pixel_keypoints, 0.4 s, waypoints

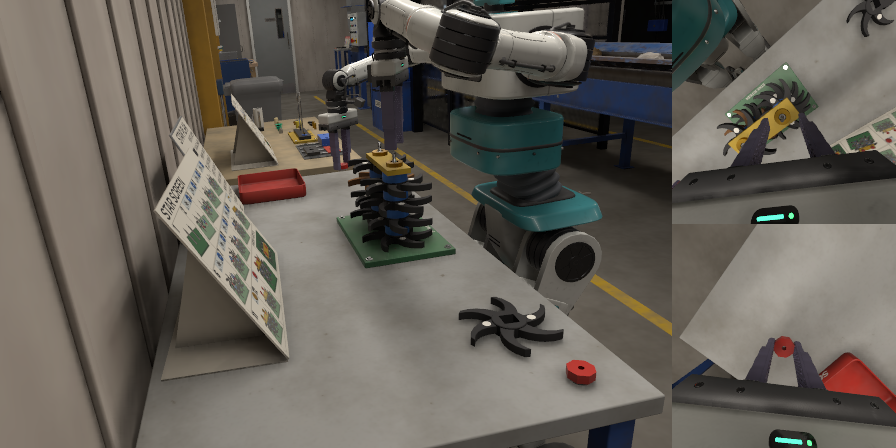R 19 -188 1668, 9 93 35, -70 31 -65, 34. L 122 -175 1107, 9 94 34, -32 35 -88, 54. Base. Camera 1272, -8 -93 -35

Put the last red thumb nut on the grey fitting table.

R503377510511429508501434513 L553287503552381504560368504 B500500500
